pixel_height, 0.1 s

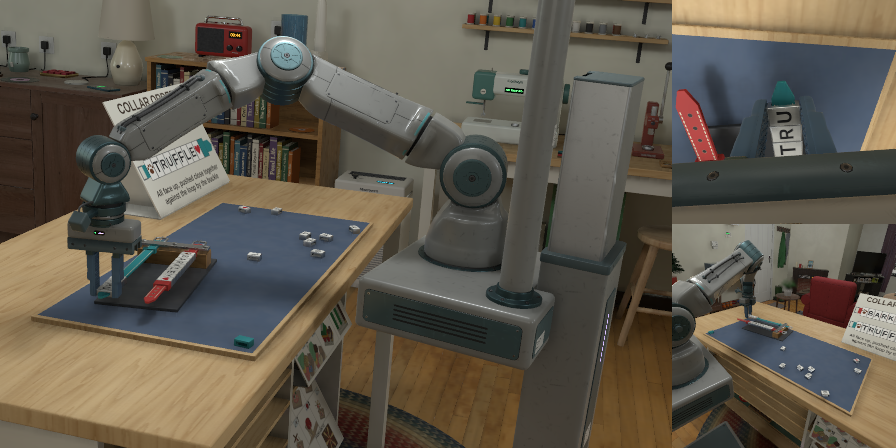R -355 544 1383, 0 100 1, -99 0 12, 27. Camera 601, 2 28 96, 100 -6 0

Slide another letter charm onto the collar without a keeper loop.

R108284056500500500511
